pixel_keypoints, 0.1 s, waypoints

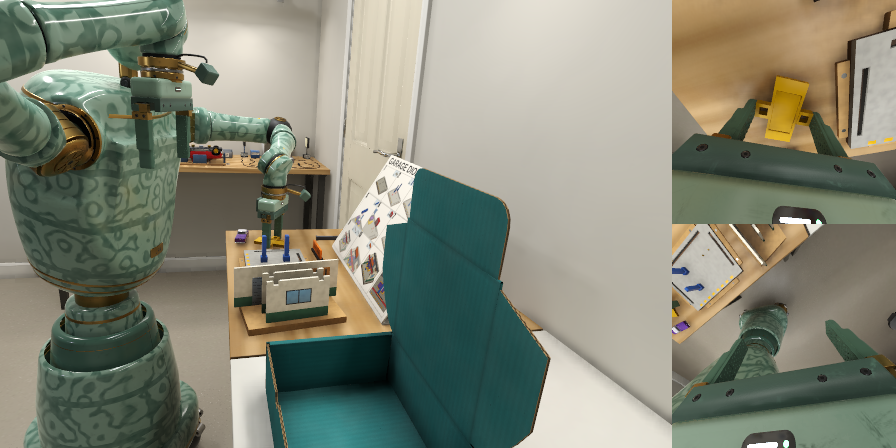R -282 -114 709, -7 95 29, -12 28 -95, 110. L -177 43 1187, -8 95 29, -23 26 -94, 73. Base. Camera 410, 6 -96 -29

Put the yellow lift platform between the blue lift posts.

R327284499 L437448490430518493442505487
